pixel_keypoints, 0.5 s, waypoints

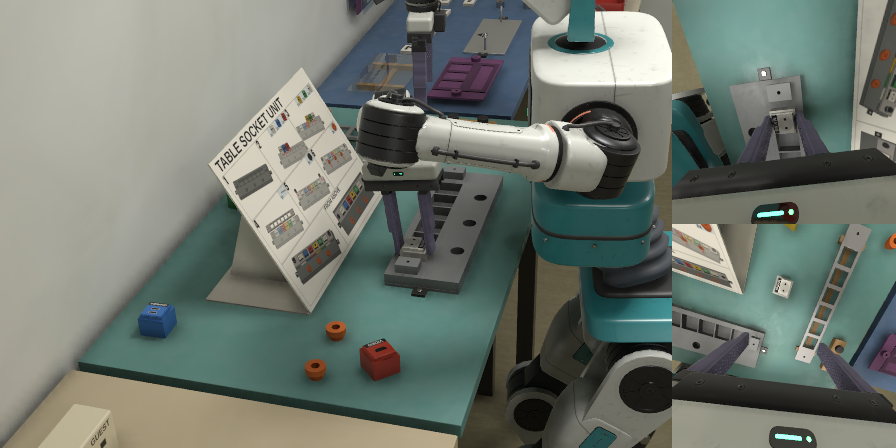R 176 -272 2049, 6 87 49, 16 -50 85, 128. L 138 37 1786, 18 87 45, -93 0 36, 45. Base. Camera 965, -7 -87 -49

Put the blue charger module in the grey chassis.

L567440500557531501598531499 B500500500
